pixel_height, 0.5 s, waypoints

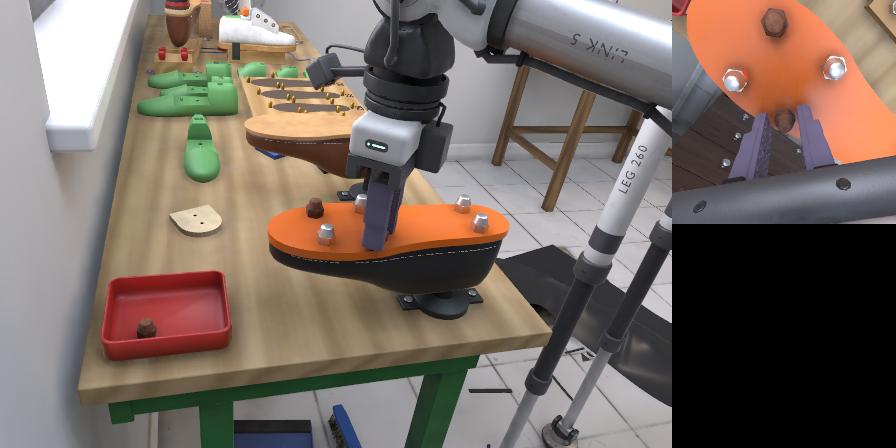R 70 266 428, 0 100 0, 40 0 92, 25. Camera 395, 5 53 85, 99 -10 0

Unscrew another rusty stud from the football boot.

R379228129500632500500
